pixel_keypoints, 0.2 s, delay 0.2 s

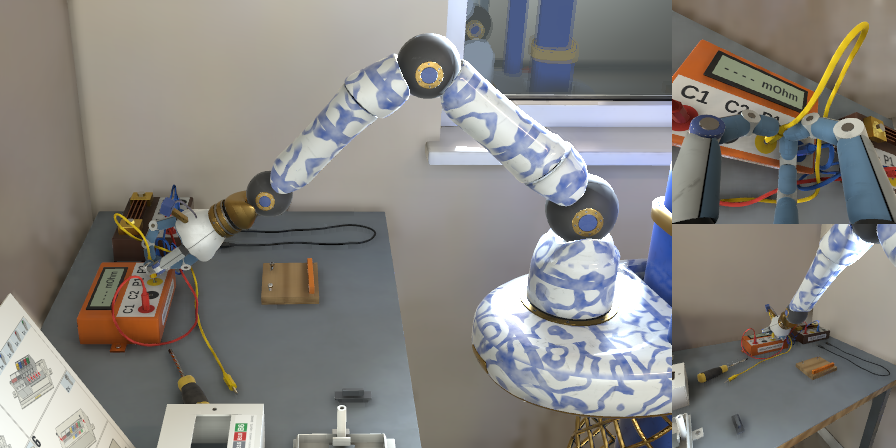R -317 65 1566, -84 45 31, 10 -44 89, 4, tips 0 -14 133, 6 5 132, -4 8 132. Base. Camera 833, 1 -90 -44

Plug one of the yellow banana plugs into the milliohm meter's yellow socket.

R368525506311584502317567510t500523481i474483471m521482472 B500500500
